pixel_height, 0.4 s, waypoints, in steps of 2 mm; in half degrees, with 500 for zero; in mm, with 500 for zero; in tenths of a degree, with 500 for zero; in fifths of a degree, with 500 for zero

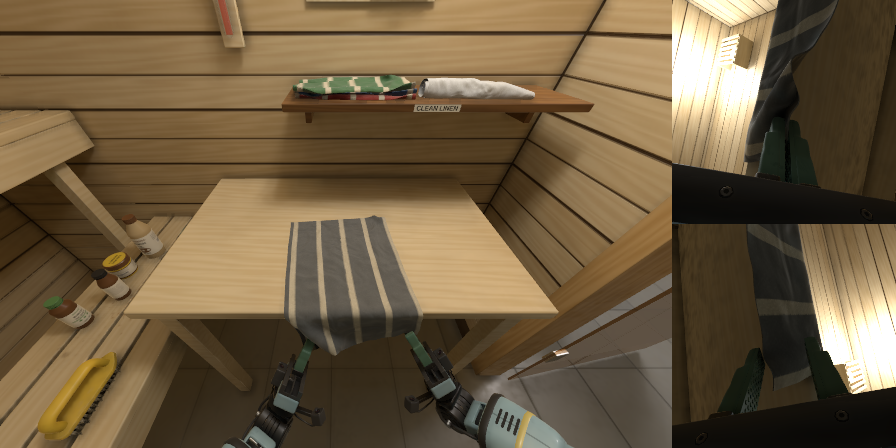R 168 535 218, -54 -64 55, -3 -64 -77, 40. L -58 540 200, 41 -67 62, 0 68 73, 2. Base. Head 0 42. Camera 1262, 0 67 74, 100 0 0

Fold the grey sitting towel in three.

R407333364495500500460 L310340361500500500498 B500500500 E499500
